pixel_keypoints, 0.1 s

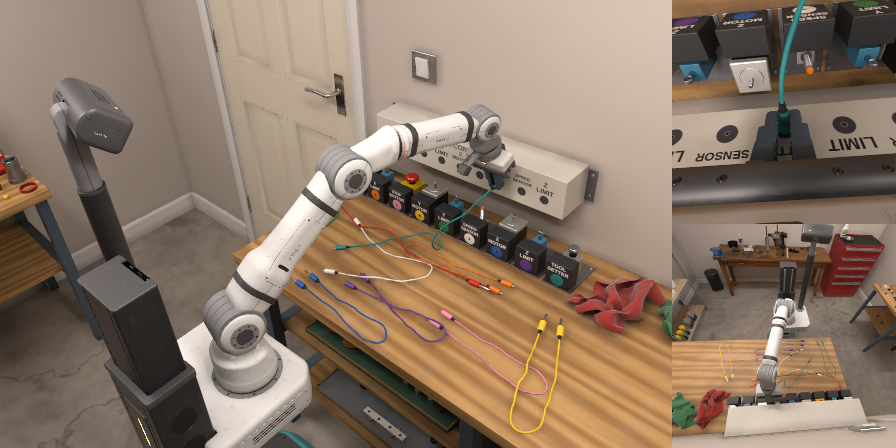R 414 -105 1633, 34 58 74, -70 -37 61, 11. Base. Camera 1110, -9 -80 -59

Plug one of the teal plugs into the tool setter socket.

R650393502662440504656436500 B500500500
